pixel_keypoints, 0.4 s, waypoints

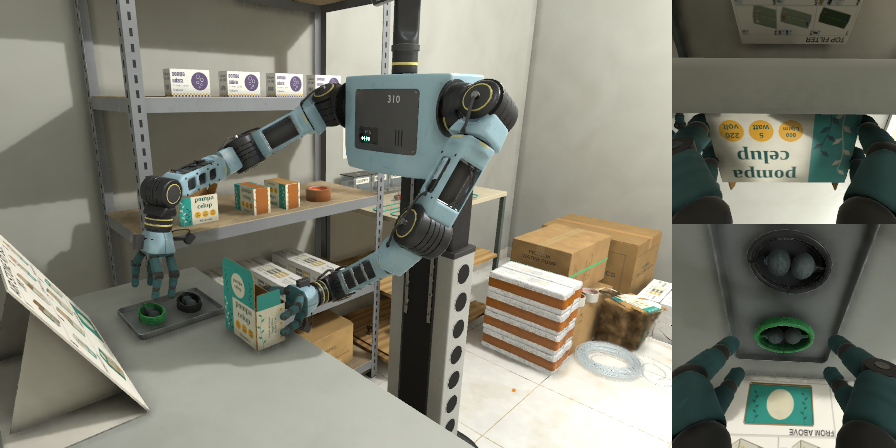R -419 144 1030, -14 98 13, 73 19 -66, 86, tips 19 -51 131, 19 51 131, -19 50 131, -19 -51 131. L -157 194 988, -75 17 -64, 66 21 -72, 112, tips 18 74 126, 19 -75 125, -19 -74 126, -19 74 126. Base. Camera 509, 1 -96 -28

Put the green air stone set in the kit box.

R313553494308614512326639502t500500500i500500500m500500500r500500500 L471607500445647500413615500t500485506i500514506m500526509r500484506 B500500500
